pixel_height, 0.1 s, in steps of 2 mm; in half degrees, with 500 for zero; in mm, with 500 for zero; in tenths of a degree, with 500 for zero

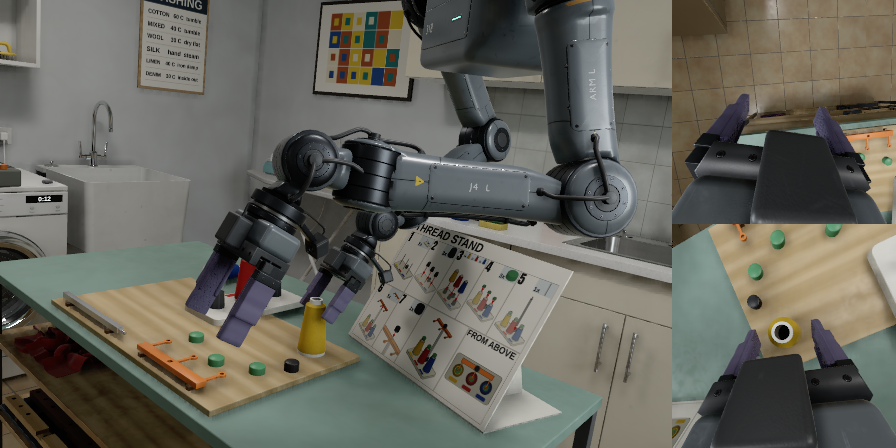R 5 378 1085, -48 82 -30, -53 0 85, 74. L -114 242 635, -40 88 -25, -54 0 84, 94. Base. Camera 1280, 2 19 98, 99 -10 0

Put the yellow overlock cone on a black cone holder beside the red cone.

R318307451500500500460 L215315519
